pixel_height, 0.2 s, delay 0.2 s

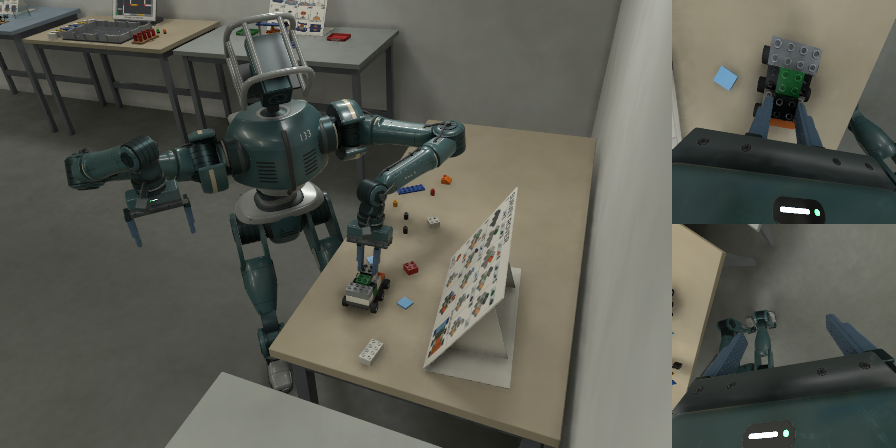R -443 691 982, 0 100 0, -94 0 -35, 110. L 19 910 1083, -10 97 -24, -92 0 39, 30. Base. Camera 996, -4 58 82, 100 7 0

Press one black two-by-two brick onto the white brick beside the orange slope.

R165233306 L367269079500500500470
